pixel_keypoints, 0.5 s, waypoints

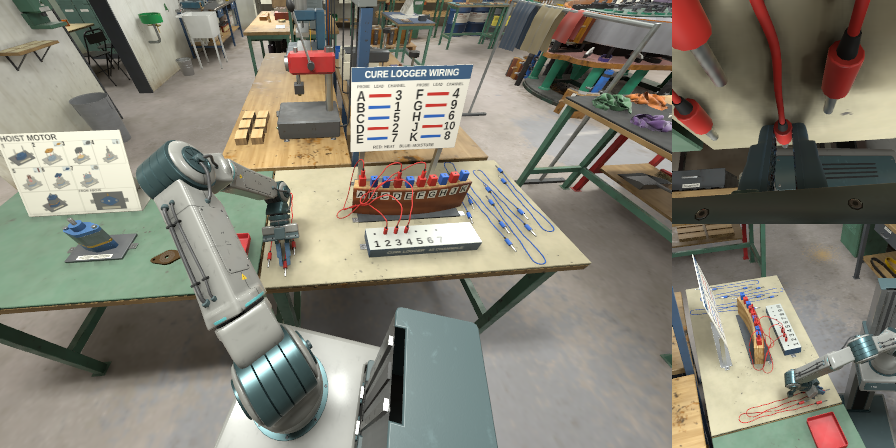R -166 122 791, 12 99 4, 99 -12 11, 13. Base. Head -77 47. Camera 680, 0 -68 -73

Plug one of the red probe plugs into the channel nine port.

R443494472444551476450550474 B500500500
